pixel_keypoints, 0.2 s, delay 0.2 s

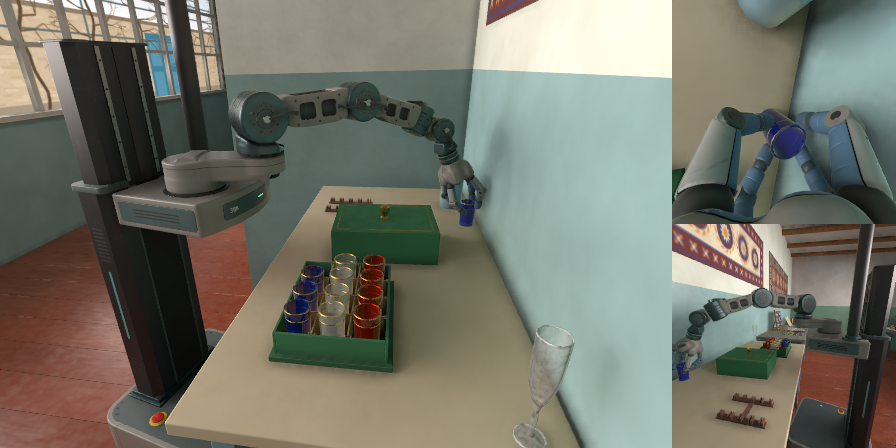R 418 -61 1191, 44 82 35, 65 -2 -76, 45, tips 0 -31 158, 34 0 157, 0 33 158, -31 0 158. Base. Camera 481, -2 -92 -39

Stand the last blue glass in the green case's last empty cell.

R617416496622466491636464502t500510496i484500494m500484494r516500493 B500500500
